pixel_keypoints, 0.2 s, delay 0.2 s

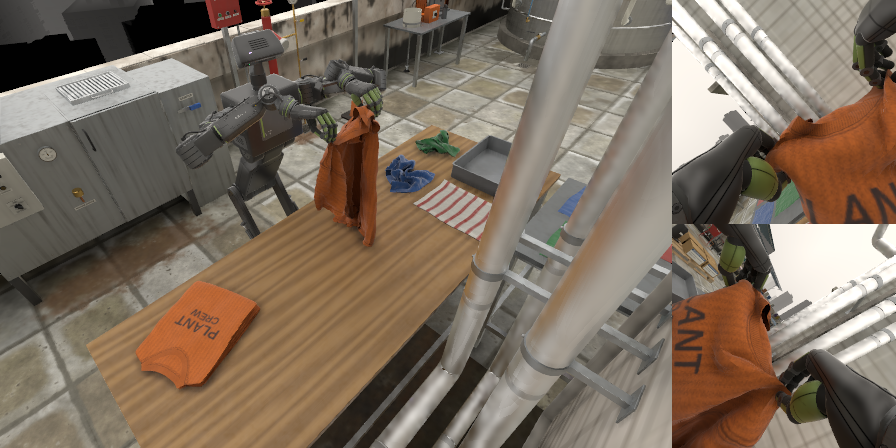R -24 -268 1172, 45 86 23, 86 -35 -38, 0, tips 15 45 122, 22 60 125, 4 60 125, -13 54 121, -28 56 109. L 122 -374 1279, 45 86 22, -47 1 88, 2, tips 15 -45 121, 20 -62 126, 4 -61 125, -13 -56 122, -27 -58 109. Base. Camera 1113, -4 -73 -68

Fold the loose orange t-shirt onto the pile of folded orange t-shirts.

R469291470489344456491341458t503522489i499483493m500491496r500500500l500500500 L516260473534310458536307465t503480490i500518493m500507497r500499500l500499500 B500500500
